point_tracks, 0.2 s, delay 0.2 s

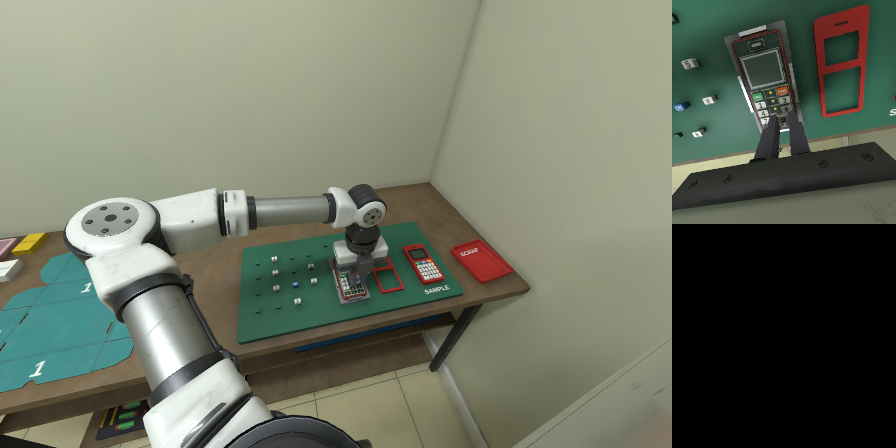R 53 135 622, -1 76 65, 97 -15 18, 14. Base. Camera 568, 0 -76 -66
0: (359.9, 243.7, 0.543)
1: (349.8, 279.4, 0.619)
2: (363.1, 276.8, 0.625)
base: (0.000, 0.000, 0.000)

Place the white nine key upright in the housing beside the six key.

0: (362.7, 248.4, 0.547)
1: (352.9, 283.3, 0.623)
2: (365.3, 280.9, 0.628)
